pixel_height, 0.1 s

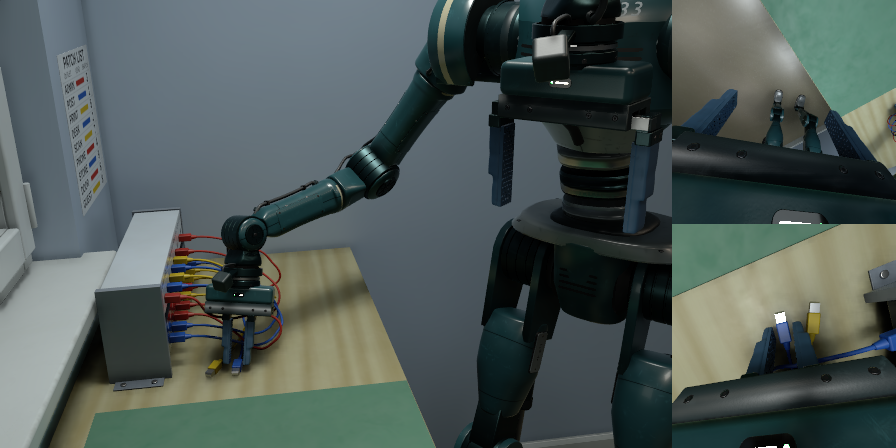R -189 592 1030, -9 94 -34, -100 -9 3, 23. L 191 188 573, 0 100 0, -73 0 68, 110. Base. Camera 615, -1 33 94, 100 4 0

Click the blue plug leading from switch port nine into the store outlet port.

R237359016 L563202426 B500500500
